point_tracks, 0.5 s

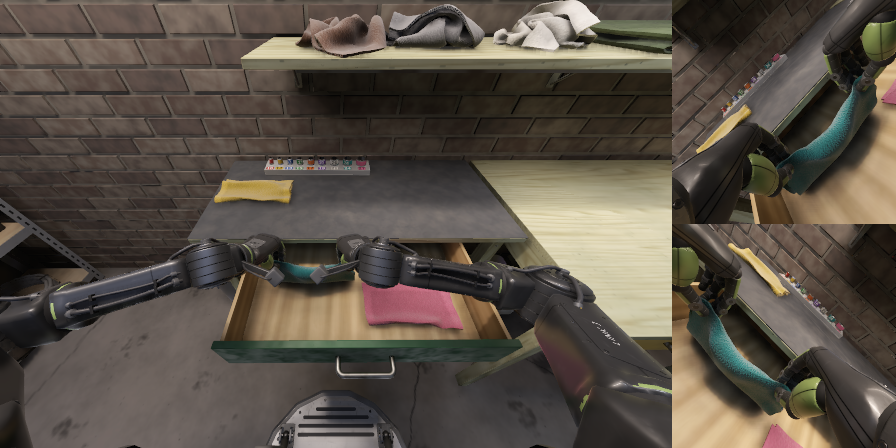R 24 108 587, -5 60 79, -25 -78 58, 0, tips 18 45 122, 21 60 126, 4 56 125, -12 51 122, -28 53 109. L -156 106 588, 4 59 81, -29 78 -56, 1, tips 18 -44 121, 21 -61 126, 4 -59 125, -13 -52 122, -27 -55 109. Base. Head 0 45. Camera 1279, 0 -71 -71
0: (348.5, 238.9, 0.492)
1: (345.3, 267.4, 0.582)
2: (343.2, 260.7, 0.593)
3: (0.018, 0.045, 0.122)
4: (0.021, 0.060, 0.126)
5: (0.004, 0.056, 0.125)
6: (-0.012, 0.051, 0.122)
7: (-0.028, 0.053, 0.109)
10: (261.9, 239.1, 0.491)
11: (273.8, 267.0, 0.582)
12: (277.3, 259.9, 0.594)
13: (0.018, -0.044, 0.121)
14: (0.021, -0.061, 0.126)
15: (0.004, -0.059, 0.125)
16: (-0.013, -0.052, 0.122)
17: (-0.027, -0.055, 0.109)
base: (0.000, 0.000, 0.000)
head: (-0.001, 0.786)

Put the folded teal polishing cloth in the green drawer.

0: (347.1, 251.2, 0.491)
1: (345.2, 280.6, 0.576)
2: (343.0, 273.7, 0.588)
3: (0.019, 0.065, 0.111)
4: (0.020, 0.042, 0.119)
5: (0.004, 0.049, 0.122)
10: (262.8, 250.8, 0.492)
11: (273.1, 279.7, 0.577)
12: (276.6, 272.9, 0.590)
13: (0.019, -0.064, 0.112)
14: (0.020, -0.041, 0.118)
15: (0.004, -0.050, 0.121)
head: (-0.003, 0.785)
